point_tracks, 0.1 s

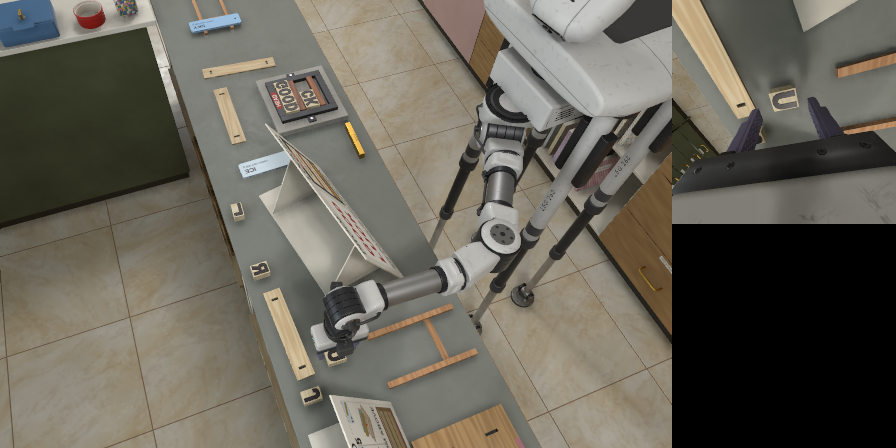R 1 275 1189, -6 54 84, 95 -24 22, 64. Base. Camera 1212, 4 -53 -84
0: (339.2, 327.5, 1.088)
1: (317.3, 353.6, 1.180)
2: (353.6, 342.4, 1.199)
base: (0.000, 0.000, 0.000)

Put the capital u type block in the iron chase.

0: (338.8, 328.0, 1.091)
1: (317.2, 354.0, 1.182)
2: (353.4, 342.8, 1.201)
